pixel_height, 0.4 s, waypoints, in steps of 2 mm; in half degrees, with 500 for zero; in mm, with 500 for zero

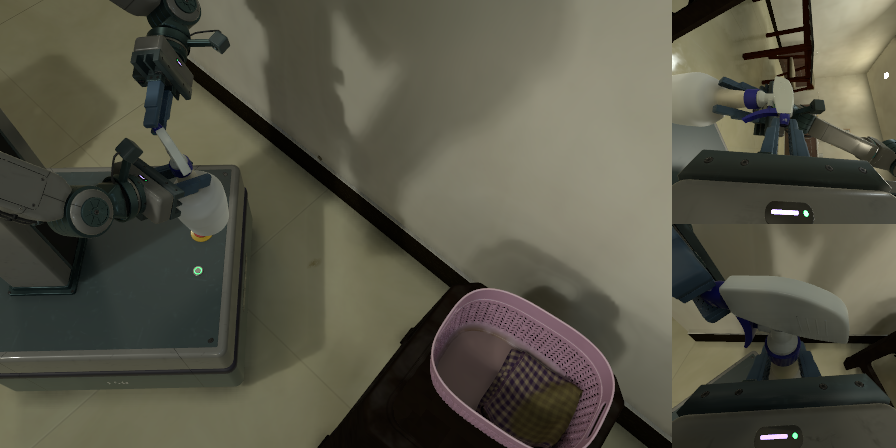R -233 793 539, 57 51 64, 77 -6 -63, 34. L -276 698 568, -4 17 -98, -21 -97 -16, 13. Camera 1326, 0 87 49, 100 0 0

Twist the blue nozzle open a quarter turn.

R192173267500500500490 L154122314472500536495
